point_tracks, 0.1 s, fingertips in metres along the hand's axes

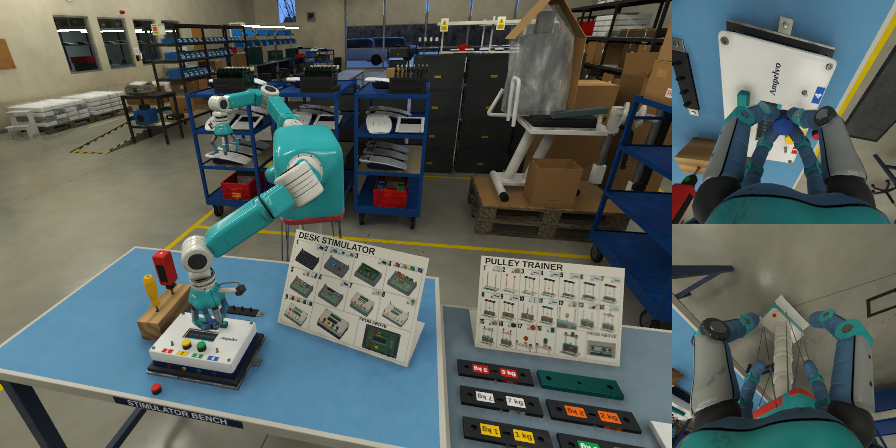R -524 -354 1772, 3 89 46, 99 -10 12, 72, tips 0 -43 123, 43 0 123, 0 43 123, -43 0 123. L -321 258 965, 2 88 47, 71 32 -63, 16, tips 0 14 122, 15 0 121, 0 -15 122, -14 0 122. Base. Camera 800, -2 -89 -45
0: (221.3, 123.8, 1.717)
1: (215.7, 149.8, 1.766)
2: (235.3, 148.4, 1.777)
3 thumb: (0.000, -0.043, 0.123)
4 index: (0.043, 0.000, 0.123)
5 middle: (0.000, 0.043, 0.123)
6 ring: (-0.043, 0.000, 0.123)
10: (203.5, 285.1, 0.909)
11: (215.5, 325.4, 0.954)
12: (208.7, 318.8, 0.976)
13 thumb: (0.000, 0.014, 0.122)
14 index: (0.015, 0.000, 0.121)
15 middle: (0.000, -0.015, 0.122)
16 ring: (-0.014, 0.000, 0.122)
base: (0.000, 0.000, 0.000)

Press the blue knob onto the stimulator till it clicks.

0: (221.2, 123.8, 1.717)
1: (215.6, 149.8, 1.766)
2: (235.3, 148.5, 1.778)
10: (204.6, 297.8, 0.894)
11: (215.2, 336.8, 0.943)
12: (211.0, 332.9, 0.956)
13 thumb: (0.000, -0.010, 0.106)
14 index: (-0.016, 0.000, 0.098)
15 middle: (0.000, 0.018, 0.096)
16 ring: (0.019, 0.000, 0.096)
